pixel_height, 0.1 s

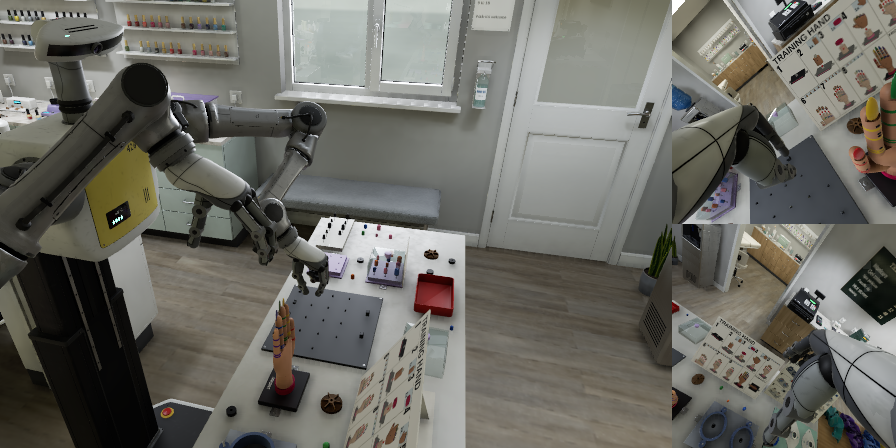R -155 379 608, 0 100 0, 97 0 -24, 104, tips 9 -10 133, 25 112 135, 7 113 135, -11 113 131. L -54 748 973, 3 100 1, -97 3 22, 6, tips 16 -35 135, 17 -67 135, 7 -47 80, -11 -43 71. Base. Camera 951, 1 49 87, 100 -1 0

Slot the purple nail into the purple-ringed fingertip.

R231242573500500500500 L305292166499504501501t500500500i500500500m500500499r500500499 B500500500
